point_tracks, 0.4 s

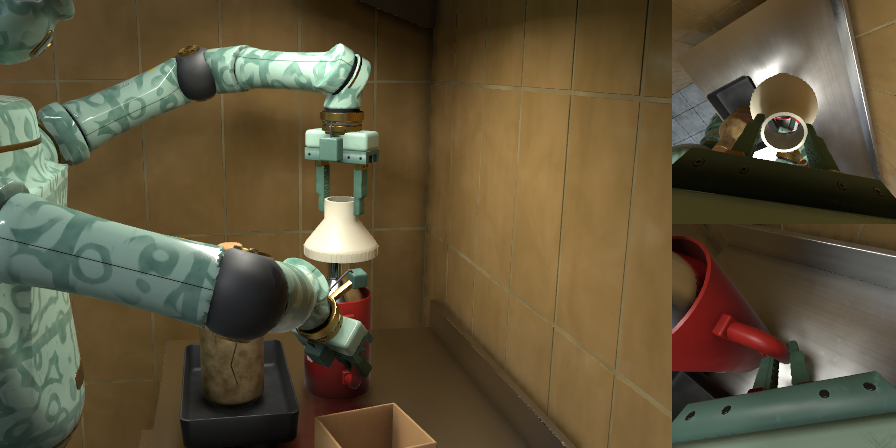R 34 222 1143, 43 62 65, 76 15 -64, 15. L 9 -30 1184, -1 97 22, 87 11 -47, 53. Base. Camera 534, 1 -98 -21
0: (322.9, 324.1, 1.064)
1: (348.2, 361.8, 1.154)
2: (365.7, 367.9, 1.132)
10: (340.9, 130.1, 1.157)
11: (360.4, 206.8, 1.166)
12: (320.8, 202.1, 1.201)
base: (0.000, 0.000, 0.000)

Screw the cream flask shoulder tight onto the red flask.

0: (322.8, 324.0, 1.065)
1: (351.9, 362.9, 1.150)
2: (361.9, 366.3, 1.137)
10: (340.3, 162.6, 1.168)
11: (356.9, 237.9, 1.180)
12: (323.0, 233.1, 1.210)
